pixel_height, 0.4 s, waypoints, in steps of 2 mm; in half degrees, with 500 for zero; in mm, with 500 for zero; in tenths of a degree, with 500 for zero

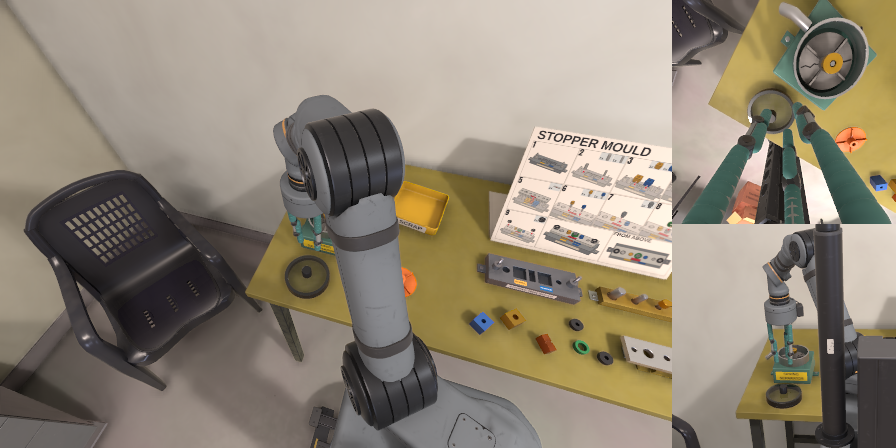R -60 615 422, 0 100 0, 46 0 89, 40. Base. Camera 1585, 0 80 60, 100 0 0

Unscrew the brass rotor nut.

R325211485500541500500
